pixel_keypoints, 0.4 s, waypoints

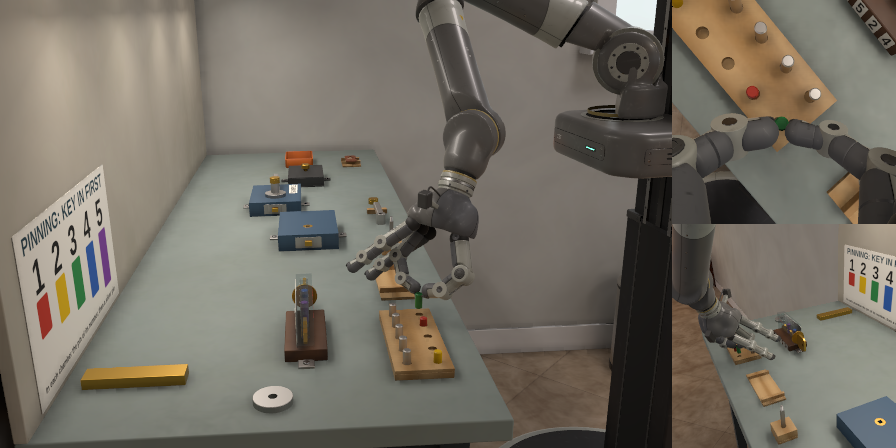R 135 112 1143, -34 94 -8, -77 -23 60, 4, tips 0 -17 158, 30 119 162, 0 11 160, -30 117 163. Base. Camera 504, -3 -95 -30

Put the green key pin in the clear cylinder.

R575455461555563462546559460t500501499i500495504m500497498r500495503
